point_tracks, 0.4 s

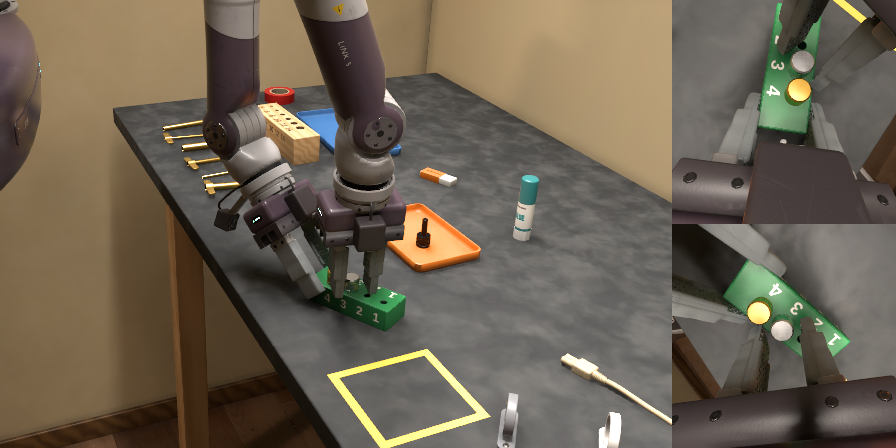R 22 70 1034, -7 82 56, 96 -10 25, 32. L -15 69 1079, 51 86 1, -57 35 -74, 44. Camera 583, 4 -89 -46
0: (361.0, 198.0, 0.966)
1: (332.3, 283.1, 1.027)
2: (373.0, 278.3, 1.040)
10: (275.0, 196.6, 1.078)
11: (308.5, 287.7, 1.056)
12: (337.9, 267.4, 1.103)

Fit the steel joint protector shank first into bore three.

0: (361.4, 191.7, 0.961)
1: (332.8, 277.5, 1.022)
2: (373.4, 272.8, 1.035)
10: (275.4, 196.6, 1.077)
11: (302.1, 292.4, 1.045)
12: (344.2, 263.3, 1.113)
